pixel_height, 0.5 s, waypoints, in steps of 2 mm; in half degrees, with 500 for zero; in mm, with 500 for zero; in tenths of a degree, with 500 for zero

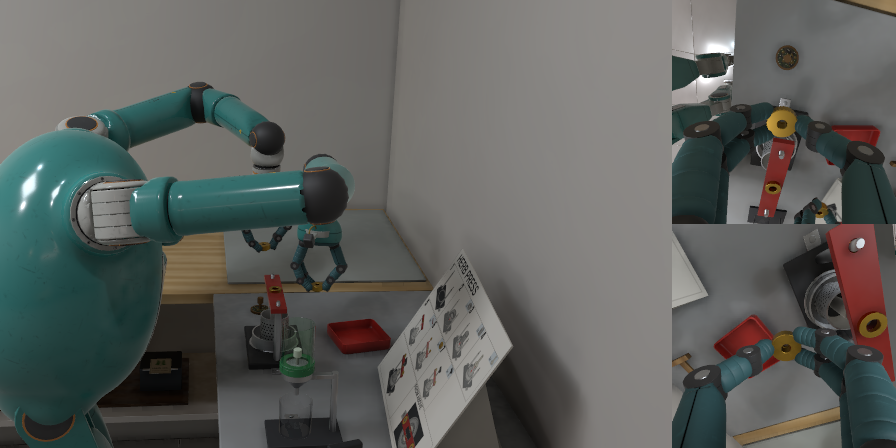R -4 698 1696, 1 100 1, -97 1 23, 16, tips 0 -17 144, 12 16 145, -12 17 146. L -124 673 1847, 0 100 0, 96 0 29, 17, tips 0 18 145, 12 -18 146, -12 -16 145. Base. Camera 1655, 1 32 95, 100 -5 0

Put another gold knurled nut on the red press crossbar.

R282280491499461500485t500517493i500487495m500486495 L271249494500516500485t500482492i500519492m500512496 B500500500
